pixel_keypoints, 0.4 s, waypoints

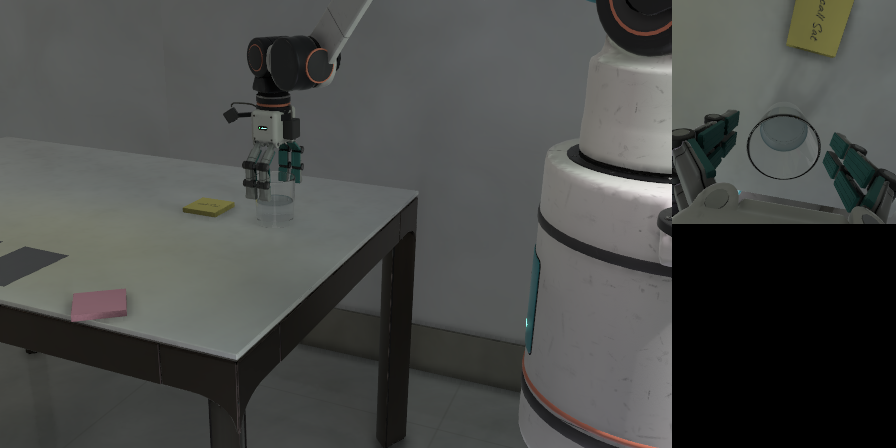R -117 -65 1455, -1 94 33, 39 -30 87, 119. Camera 1146, 1 -94 -34

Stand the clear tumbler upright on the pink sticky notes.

R437361501423466506452440497
